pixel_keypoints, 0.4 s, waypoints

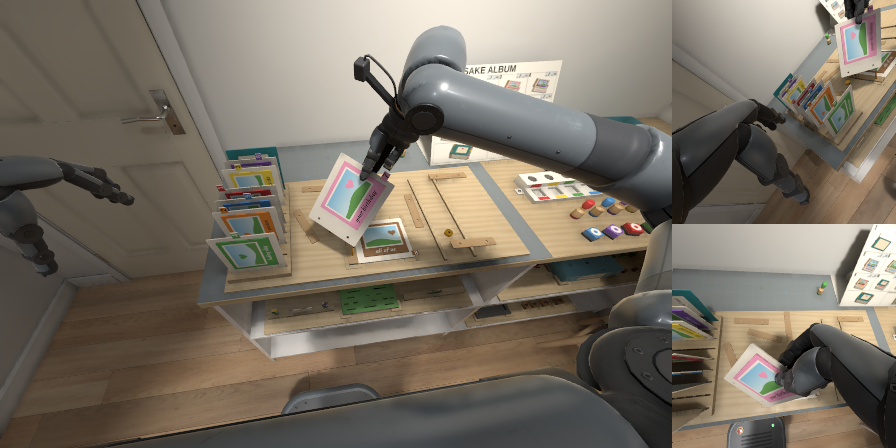R 61 -105 510, -44 75 49, 31 -38 87, 0, tips 17 40 123, 24 56 124, 6 55 124, -13 42 57. L -336 4 335, 0 62 79, -21 77 -60, 96, tips 17 13 122, 29 -106 123, 6 -107 125, -18 -107 121. Base. Head -8 52. Camera 574, 0 -62 -79

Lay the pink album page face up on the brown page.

R599371619554432568556434568t504525488i499488495m500488494r500500500 L154391499t500500500i500500500m500500500r500500500 B500500500
